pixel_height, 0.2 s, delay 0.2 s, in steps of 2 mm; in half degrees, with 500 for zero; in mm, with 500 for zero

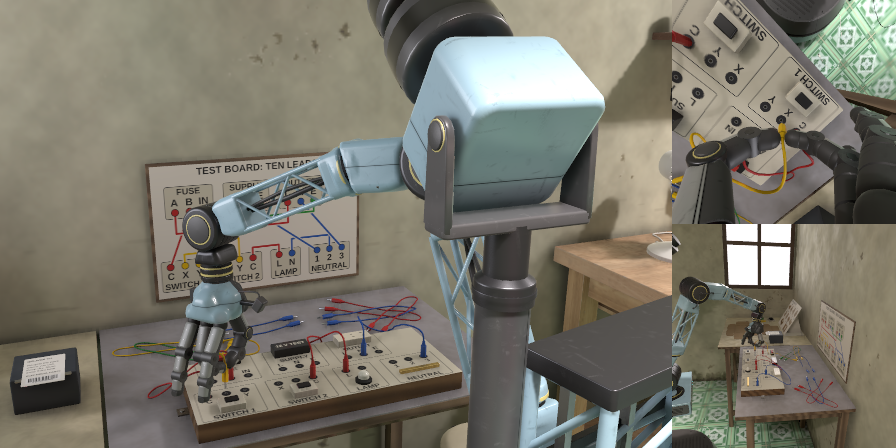R -213 603 1129, 4 100 -7, -49 -4 -87, 4, tips 0 -16 159, 30 95 176, 0 11 161, -30 96 176. Camera 1519, 0 27 96, 100 0 0

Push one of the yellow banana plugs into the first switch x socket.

R223367458500500500496t500516490i500500500m500475483r500500500
